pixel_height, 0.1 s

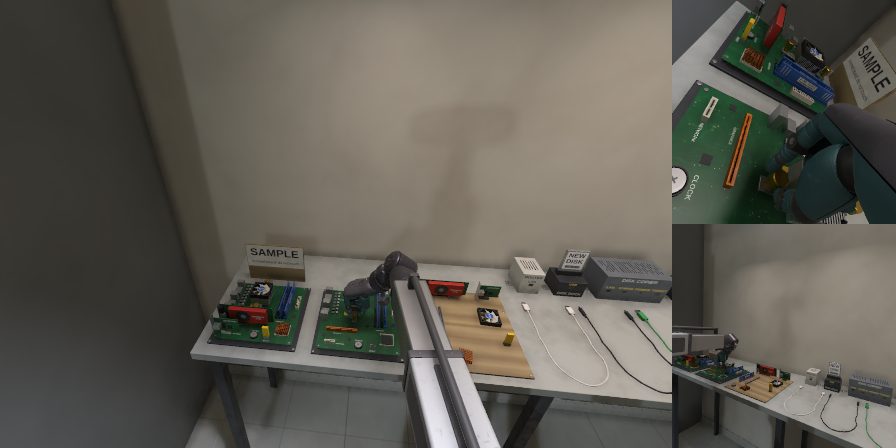R 57 736 693, -2 100 -1, -92 -1 39, 0, tips 5 37 122, 26 55 121, 6 35 81, -8 31 74, -18 32 65. Base. Camera 782, 0 52 85, 100 0 0

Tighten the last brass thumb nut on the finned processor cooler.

R354312046t515513497i495488496m501499499r500500500l500500500 B500500500
